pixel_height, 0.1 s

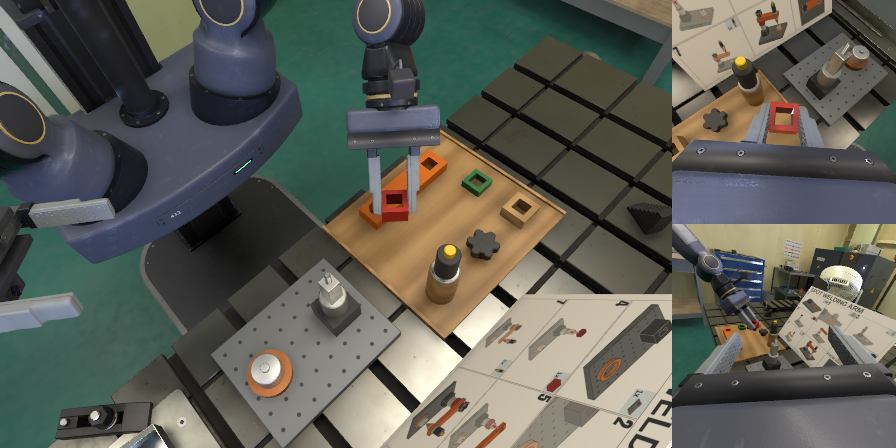R -263 340 191, 99 7 15, 16 -27 -95, 110. L 28 494 328, -1 71 -70, -100 0 2, 33. Camera 625, -8 85 52, 100 10 0

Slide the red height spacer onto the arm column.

R082252285500500500500 L377209149500520500467
